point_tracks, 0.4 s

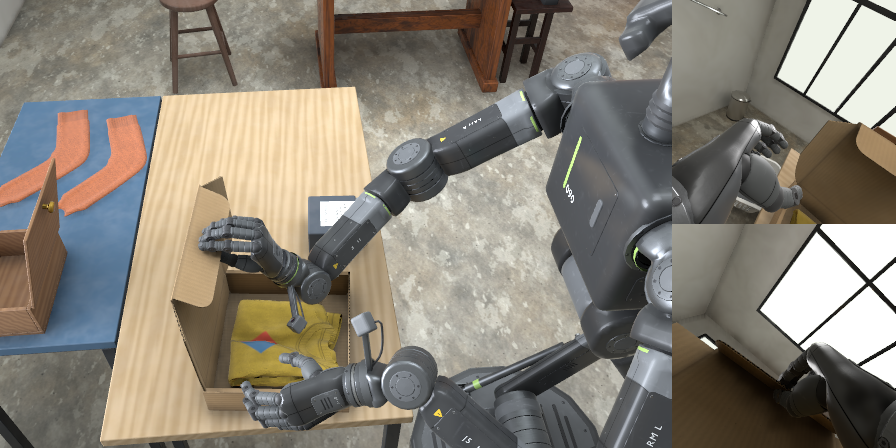R -212 39 1039, -96 -11 -25, 27 -58 -77, 0, tips 16 40 124, 19 54 126, 5 53 125, -12 52 121, -27 49 109. L -102 225 945, -64 -13 76, 69 -53 50, 56, tips 15 -11 124, 21 -83 125, 4 -82 125, -13 -83 122, -28 -85 109. Base. Camera 1088, 0 -69 -73
0: (277.8, 253.2, 1.070)
1: (205.5, 249.7, 1.047)
2: (206.8, 243.0, 1.031)
3: (0.016, 0.040, 0.124)
4: (0.019, 0.054, 0.126)
5: (0.005, 0.053, 0.125)
6: (-0.012, 0.052, 0.121)
7: (-0.027, 0.049, 0.109)
10: (316.9, 400.7, 0.854)
11: (285.8, 357.2, 0.964)
12: (248.0, 390.3, 0.926)
13: (0.015, -0.011, 0.124)
14: (0.021, -0.083, 0.125)
15: (0.004, -0.082, 0.125)
16: (-0.013, -0.083, 0.122)
17: (-0.028, -0.085, 0.109)
base: (0.000, 0.000, 0.000)

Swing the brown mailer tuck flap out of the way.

0: (286.2, 244.4, 1.055)
1: (213.4, 247.3, 1.045)
2: (213.1, 240.3, 1.029)
3: (0.015, 0.058, 0.116)
4: (0.019, 0.034, 0.118)
5: (0.005, 0.042, 0.119)
6: (-0.012, 0.050, 0.120)
7: (-0.028, 0.050, 0.109)
10: (316.5, 400.9, 0.854)
11: (285.4, 357.4, 0.964)
12: (247.5, 390.7, 0.926)
base: (0.000, 0.000, -0.001)
